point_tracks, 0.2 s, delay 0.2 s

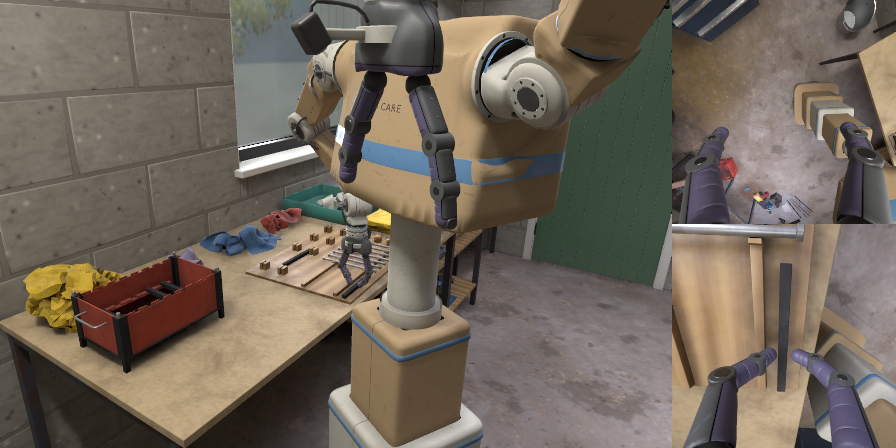R 56 167 1418, -1 94 34, 86 18 -48, 16, tips 0 -17 146, 0 16 147. L 48 -32 426, -1 94 34, -48 -30 83, 126, tips 0 75 146, 0 -74 147. Base. Camera 672, 1 -94 -34
0: (355.4, 242.2, 1.378)
1: (348.8, 278.9, 1.427)
2: (359.7, 281.9, 1.409)
3: (0.000, -0.017, 0.146)
4: (0.000, 0.016, 0.147)
10: (396.2, 39.4, 0.385)
11: (347.8, 168.6, 0.486)
12: (444.5, 209.0, 0.365)
13: (0.000, 0.075, 0.146)
14: (0.000, -0.074, 0.147)
base: (0.000, 0.000, 0.000)

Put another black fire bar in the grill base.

0: (357.3, 245.4, 1.387)
1: (350.6, 281.7, 1.436)
2: (361.6, 284.8, 1.419)
3: (0.000, -0.016, 0.146)
10: (396.2, 39.6, 0.385)
11: (347.8, 168.9, 0.486)
12: (444.7, 209.4, 0.365)
